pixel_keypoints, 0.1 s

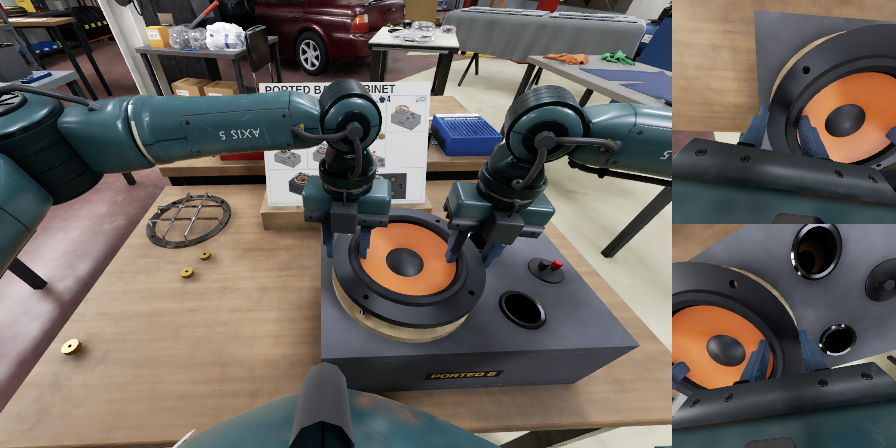R 203 51 419, -2 72 69, 99 10 -8, 40. L 17 41 430, 2 74 67, 99 7 -11, 40. Base. Head -2 43. Camera 534, 0 -73 -68

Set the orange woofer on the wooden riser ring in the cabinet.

R665456491616548489647552492 L509438497523534504493532497 B500500500
